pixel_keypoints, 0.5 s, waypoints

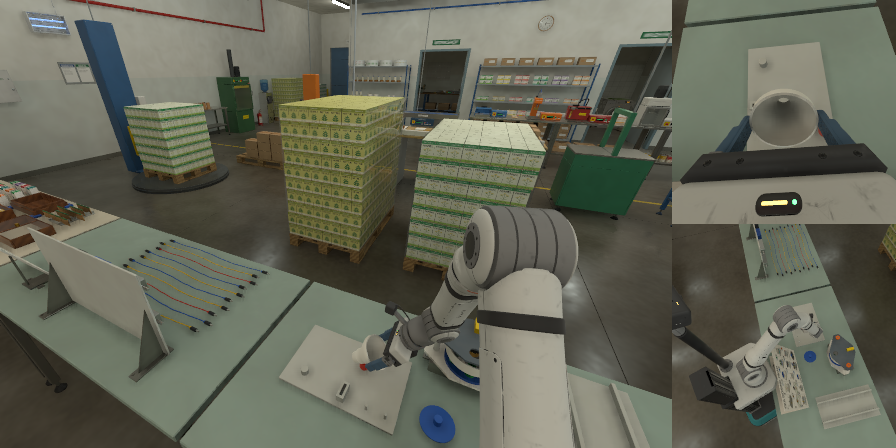R 113 353 785, -56 56 61, 43 -43 79, 91. Base. Camera 838, 0 -88 -48

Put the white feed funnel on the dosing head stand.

R626607458609677451613635446 B500500500
